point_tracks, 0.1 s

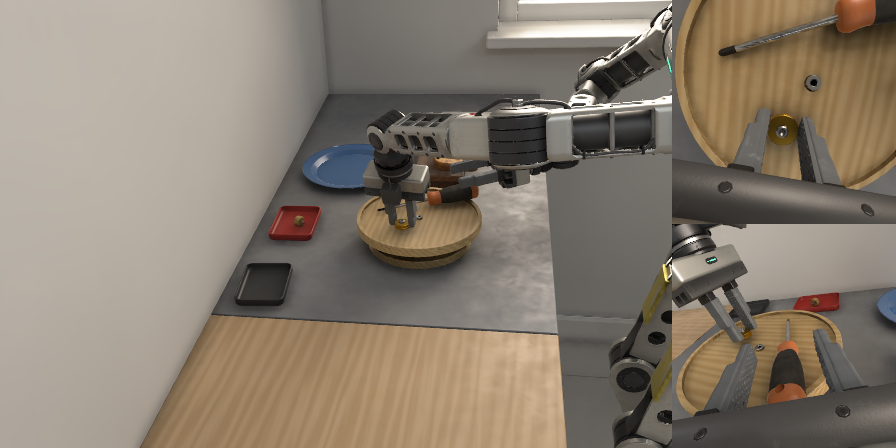R 245 -96 1554, -97 23 -3, -15 -49 86, 54. L 125 -10 1494, 16 70 69, 93 12 -35, 27. Base. Camera 1686, -7 -86 -50
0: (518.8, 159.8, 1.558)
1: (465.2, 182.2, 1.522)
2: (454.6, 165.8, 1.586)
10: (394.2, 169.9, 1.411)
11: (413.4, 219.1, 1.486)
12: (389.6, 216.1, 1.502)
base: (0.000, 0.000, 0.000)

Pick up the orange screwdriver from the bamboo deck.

0: (516.2, 172.8, 1.565)
1: (462.1, 194.9, 1.531)
2: (452.4, 178.1, 1.595)
10: (399.7, 158.1, 1.414)
11: (411.6, 206.9, 1.494)
12: (401.4, 205.7, 1.501)
